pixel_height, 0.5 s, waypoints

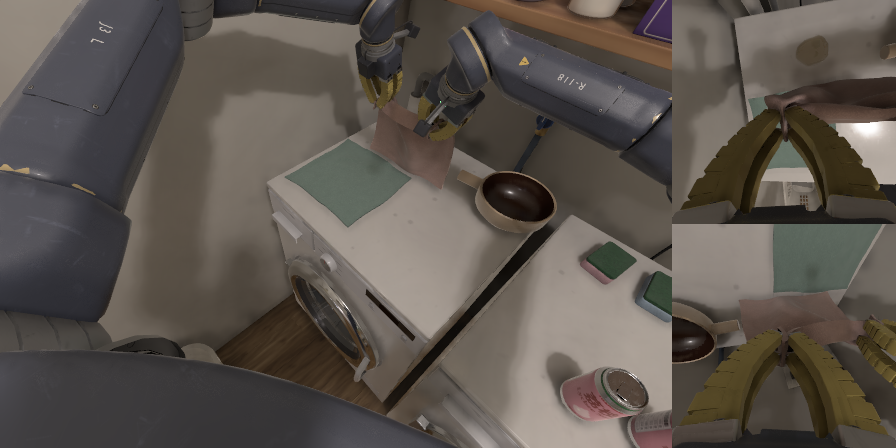R 221 414 600, 2 88 47, -66 -34 67, 5. L 114 414 720, 18 94 28, 67 9 -74, 2. Head 21 52. Camera 628, 0 79 62, 100 0 0

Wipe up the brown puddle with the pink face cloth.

R432127214500500500501 L380099213500500500500
